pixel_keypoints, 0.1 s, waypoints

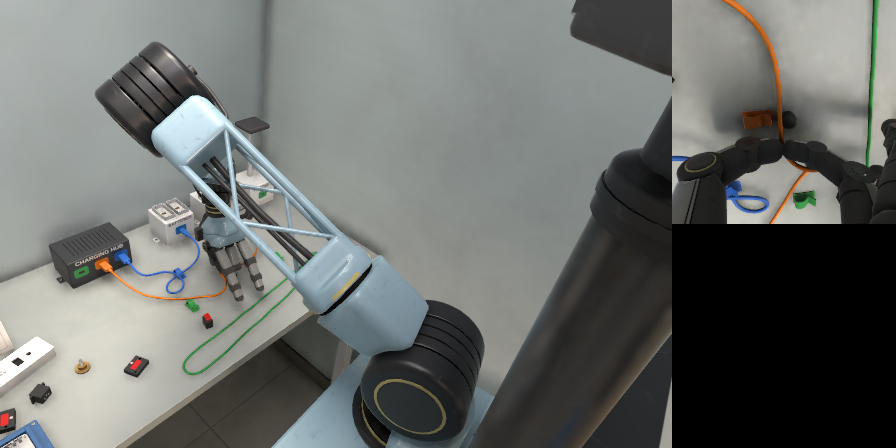R -291 122 1237, -5 86 51, 69 40 -61, 0, tips 0 -13 159, 30 115 164, 0 8 161, -30 116 164. Base. Camera 879, 12 -81 -58

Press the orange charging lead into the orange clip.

R383511501385566503391573499t500502498i500500500m500496498r500500499 B501500500
